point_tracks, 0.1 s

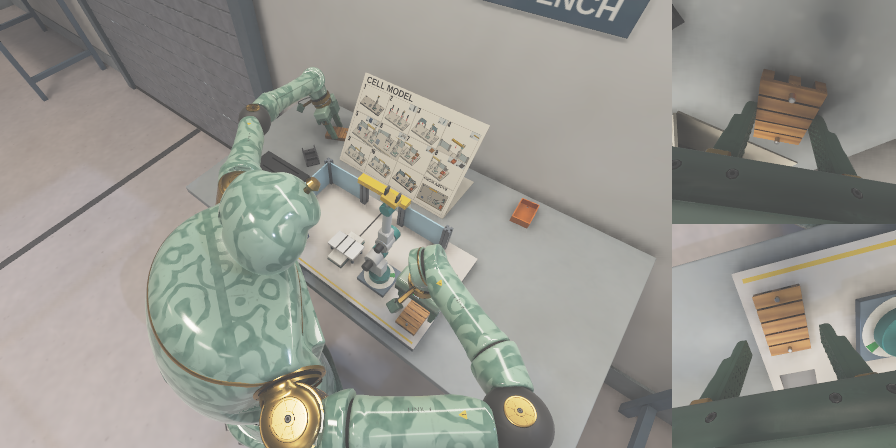R 196 201 880, 6 57 82, -76 -50 41, 72. L 3 -349 1354, 39 60 70, 28 -80 53, 55. Base. Camera 909, -7 -57 -82
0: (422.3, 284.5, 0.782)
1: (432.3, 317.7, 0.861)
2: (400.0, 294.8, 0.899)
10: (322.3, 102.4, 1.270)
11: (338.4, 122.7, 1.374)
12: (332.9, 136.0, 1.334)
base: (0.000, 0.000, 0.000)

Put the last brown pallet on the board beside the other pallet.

0: (422.3, 284.4, 0.782)
1: (432.3, 317.6, 0.861)
2: (400.0, 294.7, 0.899)
10: (322.1, 100.5, 1.264)
11: (338.0, 122.0, 1.364)
12: (333.2, 133.3, 1.330)
